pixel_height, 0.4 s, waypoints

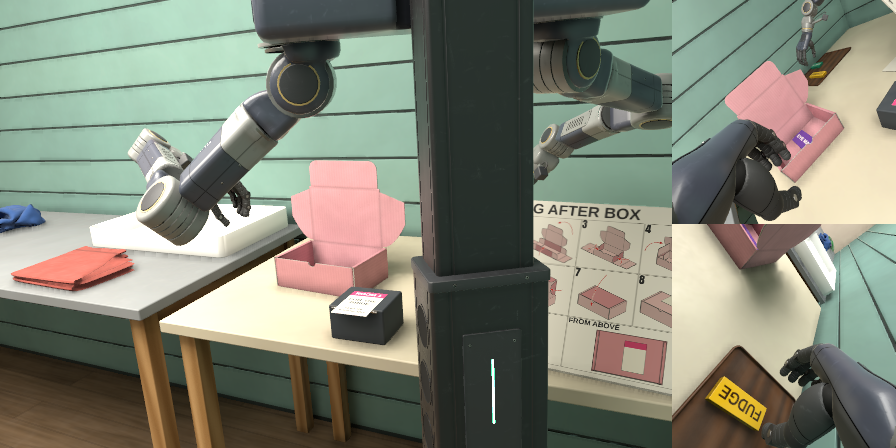R 431 410 1492, 10 97 23, -90 -1 43, 62, tips 15 8 124, 21 85 125, 4 85 126, -12 86 122, -28 88 109. L -255 297 1287, 23 97 9, -78 24 -58, 35, tips 15 -22 124, 21 -72 125, 4 -72 125, -12 -72 121, -27 -74 109. Base. Camera 532, -2 25 97, 100 8 0

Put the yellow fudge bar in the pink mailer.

R511253021500500499499t500500499i500500500m500500500r500500500l500500500 L234215235500500500501t500500500i500500500m500500500r500500500l500500500 B500500500
